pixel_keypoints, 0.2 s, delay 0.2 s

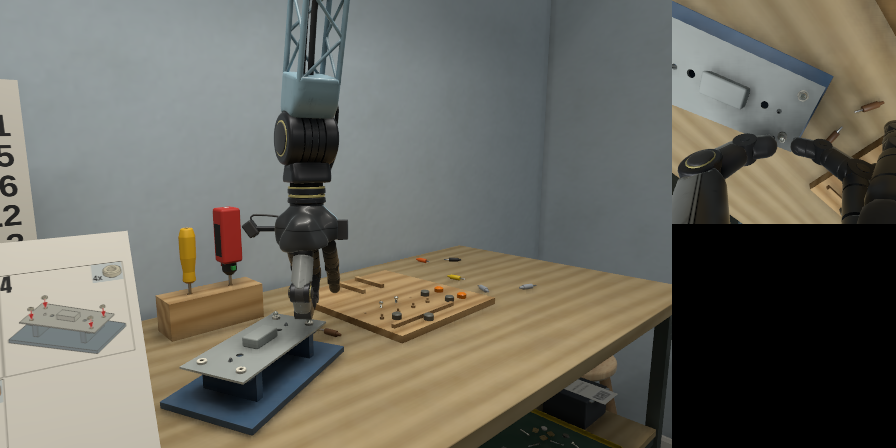R -45 143 786, 1 99 12, 10 -12 99, 15, tips 0 -21 158, 30 125 157, 0 18 160, -30 124 157. Camera 349, -2 -99 -17

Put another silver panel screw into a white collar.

R489480547489589548492581546t500500500i500499500m500500500r500500500
